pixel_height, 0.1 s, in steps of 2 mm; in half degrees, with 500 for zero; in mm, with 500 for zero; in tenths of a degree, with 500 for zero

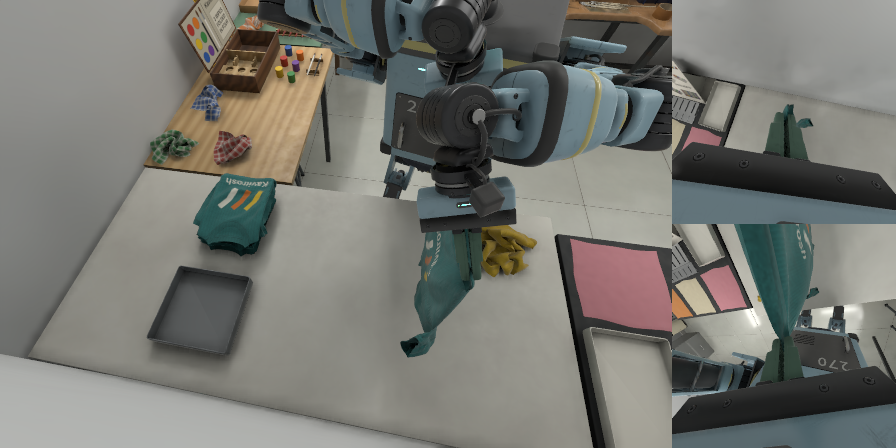R 226 419 474, 37 93 9, -92 35 21, 4. L 172 426 180, 21 78 -59, -95 31 8, 3. Base. Camera 1741, -3 86 52, 100 3 0

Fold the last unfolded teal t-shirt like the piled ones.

R465118661500500500499 L468269657500500500499 B499504495
